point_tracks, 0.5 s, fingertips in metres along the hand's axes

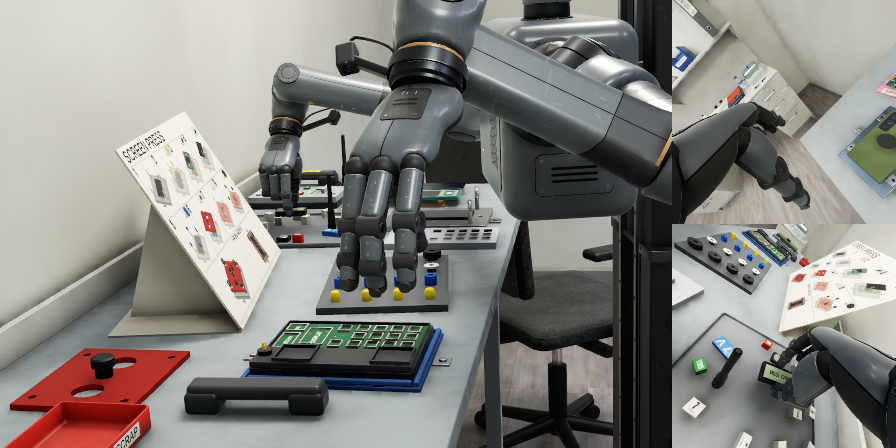R -90 -34 1934, 8 97 24, -31 25 -92, 12, tips 17 27 124, 25 67 125, 6 44 69, -13 41 62. L 45 25 811, 8 98 20, 41 -22 88, 96, tips 17 13 122, 29 -106 123, 6 -107 125, -18 -107 121. Base. Camera 460, -6 -97 -23
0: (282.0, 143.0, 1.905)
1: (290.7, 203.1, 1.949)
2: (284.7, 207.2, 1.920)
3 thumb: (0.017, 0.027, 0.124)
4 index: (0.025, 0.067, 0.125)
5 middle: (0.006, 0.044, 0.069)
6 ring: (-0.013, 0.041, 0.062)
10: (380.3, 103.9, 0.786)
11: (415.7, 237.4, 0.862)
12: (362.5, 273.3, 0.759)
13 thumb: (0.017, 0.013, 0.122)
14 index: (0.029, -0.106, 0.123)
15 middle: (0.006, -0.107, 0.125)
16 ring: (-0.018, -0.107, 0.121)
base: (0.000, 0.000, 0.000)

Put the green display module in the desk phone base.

0: (280.5, 118.6, 1.797)
1: (287.9, 183.5, 1.837)
2: (286.2, 185.9, 1.817)
3 thumb: (0.018, 0.031, 0.123)
4 index: (0.025, 0.062, 0.124)
5 middle: (0.006, 0.044, 0.070)
10: (380.4, 104.0, 0.786)
11: (415.8, 237.5, 0.862)
12: (362.6, 273.5, 0.759)
